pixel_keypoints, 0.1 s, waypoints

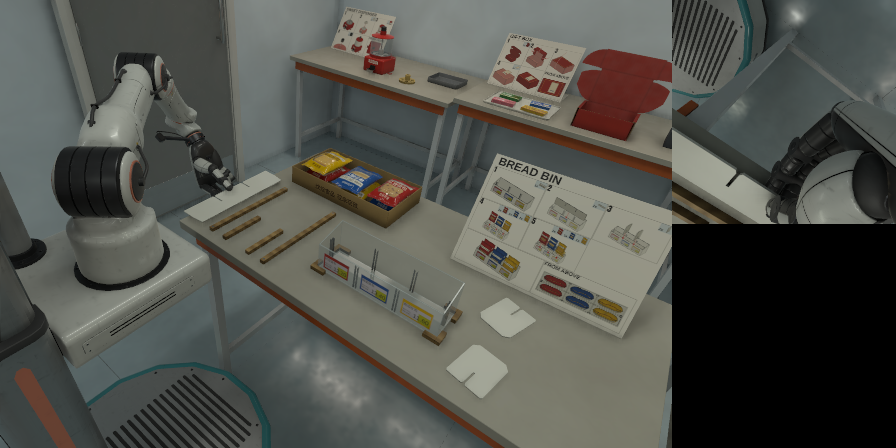R -342 -110 1324, 76 49 -43, -15 77 62, 0, tips 21 58 176, 33 76 178, 10 76 177, -14 57 87, -30 57 78. Base. Camera 723, 7 -81 -59

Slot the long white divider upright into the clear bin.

R367418495392437493392448497t504532485i497486494m498485492r499501497l500501498 B500500500
